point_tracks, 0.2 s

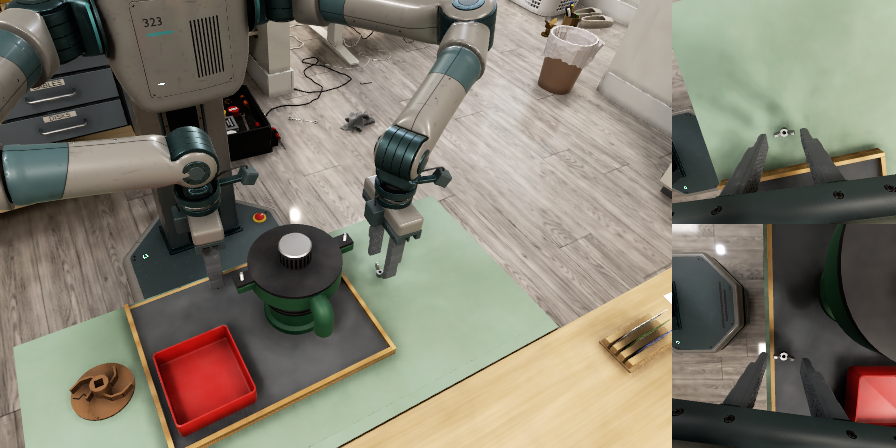R -224 82 915, -5 69 72, 35 69 -64, 51. L 89 69 964, -5 69 72, 41 67 -62, 51. Base. Camera 781, 5 -70 -72
0: (203.2, 222.4, 0.828)
1: (208.9, 253.8, 0.938)
2: (216.3, 282.8, 0.892)
10: (389.1, 215.0, 0.878)
11: (390.0, 272.3, 0.942)
12: (372.7, 246.1, 0.986)
base: (0.000, 0.000, 0.000)

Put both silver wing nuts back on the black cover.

0: (205.5, 232.5, 0.847)
1: (210.9, 262.1, 0.956)
2: (218.0, 291.0, 0.910)
10: (387.5, 224.3, 0.895)
11: (388.4, 280.0, 0.960)
12: (371.6, 253.9, 1.003)
